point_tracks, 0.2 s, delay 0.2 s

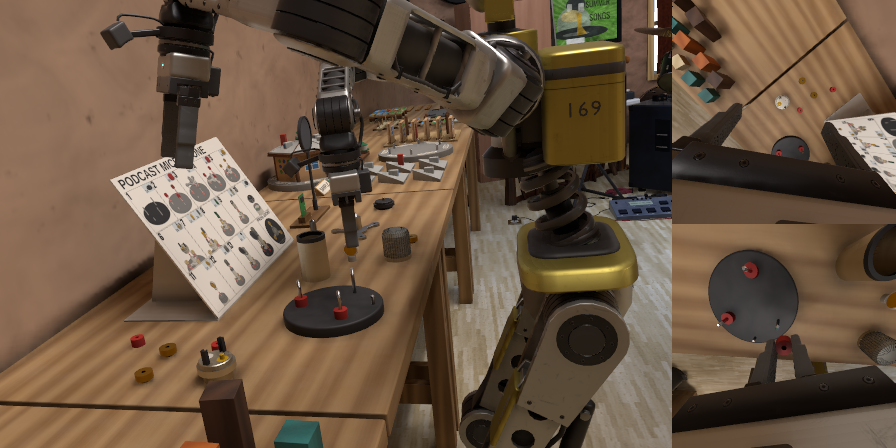R 26 23 1058, 14 95 27, -5 -27 96, 21. L -204 -90 790, -12 98 18, -39 -21 90, 110. Base. Camera 1256, -13 -95 -28
0: (340.7, 168.1, 1.026)
1: (351.2, 240.1, 1.039)
2: (349.5, 233.2, 1.078)
10: (182.7, 55.9, 0.769)
11: (167.7, 147.0, 0.848)
12: (184.0, 158.1, 0.731)
base: (0.000, 0.000, 0.000)

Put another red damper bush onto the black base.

0: (338.8, 182.8, 1.022)
1: (349.5, 253.8, 1.040)
2: (347.5, 248.3, 1.069)
10: (182.7, 56.2, 0.769)
11: (167.7, 147.3, 0.848)
12: (184.1, 158.4, 0.732)
